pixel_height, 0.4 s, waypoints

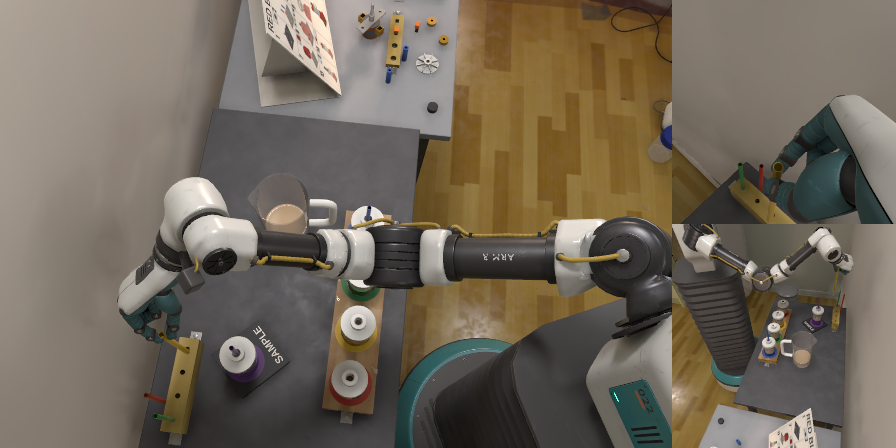R -259 909 170, 12 87 -48, -97 0 -25, 0, tips 15 37 124, 16 55 125, 6 45 63, -10 43 56, -22 42 51. Base. Camera 1275, 0 93 36, 100 0 0

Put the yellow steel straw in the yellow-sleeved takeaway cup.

R218318365500460499500t501513495i502487495m500500500r500500500l501499501 B500500500
